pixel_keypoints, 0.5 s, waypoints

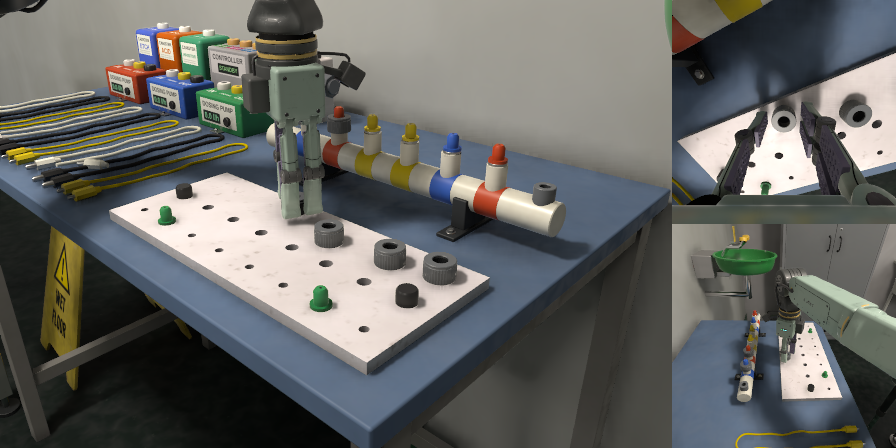R -48 -37 689, 1 90 43, 38 39 -84, 42. Base. Camera 1099, -2 -90 -43

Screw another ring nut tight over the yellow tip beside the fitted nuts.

R452296501452442489463461514 B500500500
